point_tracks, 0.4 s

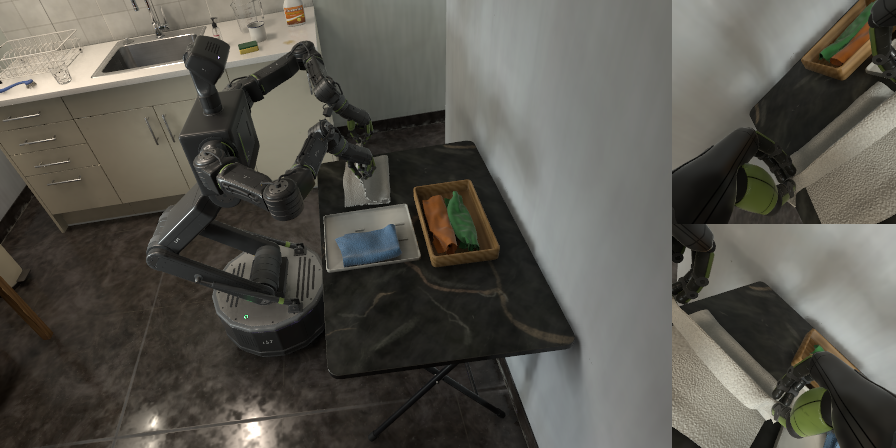R 86 -161 1551, 15 73 66, 97 -22 2, 2, tips 16 39 124, 24 57 125, 6 56 125, -10 43 56, -22 41 51. L 92 -303 1707, 14 73 67, -98 2 20, 1, tips 16 -39 123, 24 -56 125, 6 -55 124, -10 -43 56, -22 -42 51. Base. Camera 1029, -15 -73 -66
0: (356.7, 143.3, 1.472)
1: (357.9, 174.9, 1.551)
2: (364.5, 173.4, 1.552)
3: (0.016, 0.039, 0.124)
4: (0.024, 0.057, 0.125)
5: (0.006, 0.056, 0.125)
6: (-0.010, 0.043, 0.056)
7: (-0.022, 0.041, 0.051)
10: (356.6, 109.6, 1.627)
11: (357.5, 139.3, 1.709)
12: (363.3, 139.0, 1.705)
13: (0.016, -0.039, 0.123)
14: (0.024, -0.056, 0.125)
15: (0.006, -0.055, 0.124)
16: (-0.010, -0.043, 0.056)
17: (-0.022, -0.042, 0.051)
base: (0.000, 0.000, 0.000)

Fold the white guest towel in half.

0: (349.3, 151.9, 1.494)
1: (351.1, 182.5, 1.573)
2: (356.9, 181.2, 1.574)
3: (0.017, 0.052, 0.119)
4: (0.022, 0.050, 0.122)
5: (0.006, 0.050, 0.122)
7: (-0.021, 0.041, 0.051)
10: (350.4, 117.7, 1.650)
11: (351.6, 146.6, 1.732)
12: (357.0, 146.4, 1.728)
13: (0.017, -0.050, 0.119)
14: (0.022, -0.048, 0.122)
15: (0.006, -0.051, 0.122)
16: (-0.010, -0.042, 0.056)
17: (-0.021, -0.041, 0.051)
